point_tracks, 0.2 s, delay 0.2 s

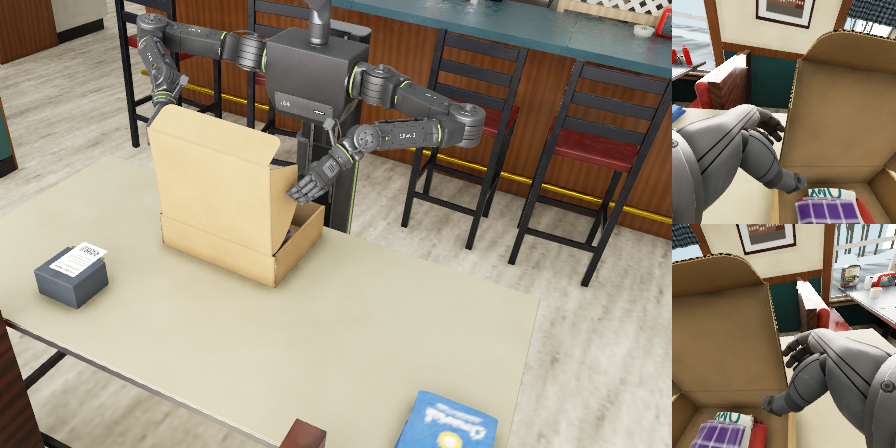R -427 -208 1533, 51 86 1, -65 39 -65, 54, tips 12 5 104, 18 76 102, 3 66 106, -10 65 103, -24 70 93. L -101 -93 1423, -80 40 46, 19 -55 81, 58, tips 12 -3 104, 16 -78 103, 4 -70 106, -11 -71 103, -24 -71 93. Base. Camera 1031, 9 -81 -58
0: (147.9, 103.6, 1.532)
1: (182.9, 139.2, 1.557)
2: (159.5, 147.7, 1.509)
3: (0.012, 0.005, 0.104)
4: (0.018, 0.076, 0.102)
5: (0.003, 0.066, 0.106)
6: (-0.010, 0.065, 0.103)
7: (-0.024, 0.070, 0.093)
10: (332.8, 162.5, 1.368)
11: (297.3, 176.6, 1.454)
12: (289.3, 192.8, 1.391)
13: (0.012, -0.003, 0.104)
14: (0.016, -0.078, 0.103)
15: (0.004, -0.070, 0.106)
16: (-0.011, -0.071, 0.103)
17: (-0.024, -0.071, 0.093)
base: (0.000, 0.000, 0.000)

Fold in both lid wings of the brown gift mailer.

0: (148.2, 106.4, 1.530)
1: (188.2, 137.8, 1.568)
2: (164.5, 149.5, 1.506)
3: (0.013, 0.002, 0.105)
4: (0.016, 0.084, 0.104)
5: (0.003, 0.077, 0.104)
6: (-0.010, 0.076, 0.102)
7: (-0.023, 0.077, 0.091)
10: (330.3, 164.9, 1.369)
11: (298.1, 174.3, 1.466)
12: (284.7, 190.9, 1.399)
13: (0.013, -0.003, 0.104)
14: (0.018, -0.084, 0.103)
15: (0.004, -0.076, 0.105)
16: (-0.011, -0.076, 0.102)
17: (-0.023, -0.077, 0.091)
